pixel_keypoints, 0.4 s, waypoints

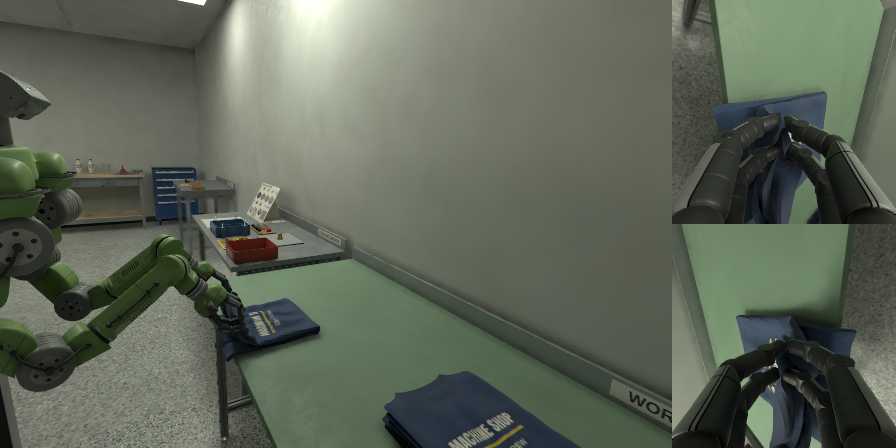R -289 288 1044, 57 66 48, -66 72 -20, 0, tips 18 -5 147, 18 11 146, -18 4 146, -18 -12 147. L -389 243 1230, 57 66 49, 66 -72 20, 0, tips 18 4 148, 18 -12 147, -18 -9 146, -18 7 148. Base. Camera 1435, 3 -98 -22

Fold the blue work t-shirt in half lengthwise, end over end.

R364634497400657499395664500t501535474i500453462m500456461r500549461 L355593498386614499383621500t500463471i500549460m500546461r500451457 B500500500
